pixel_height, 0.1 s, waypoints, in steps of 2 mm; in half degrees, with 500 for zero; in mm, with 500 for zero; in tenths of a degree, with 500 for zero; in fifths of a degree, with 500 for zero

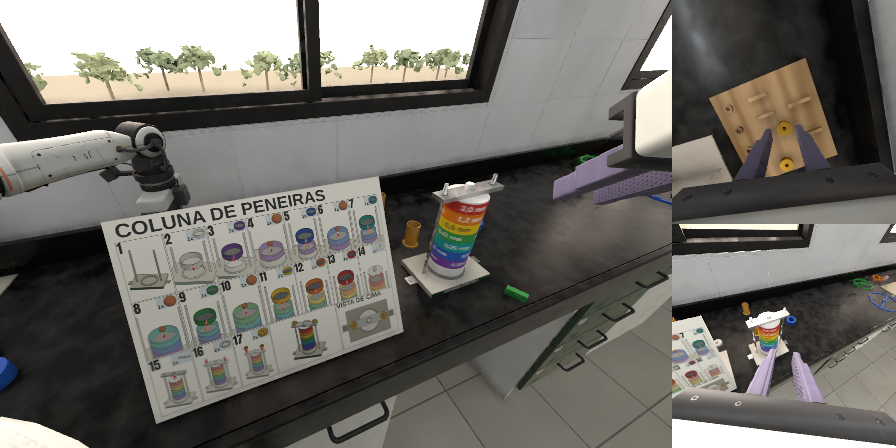R 281 136 266, 17 67 72, 97 0 -23, 30. L -364 407 492, 0 100 0, -21 0 98, 43. Base. Head 25 34. Camera 1364, 0 57 82, 100 0 0

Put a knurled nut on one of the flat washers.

R585189614500500500500 L188254466500500500497 B500500500 E499500
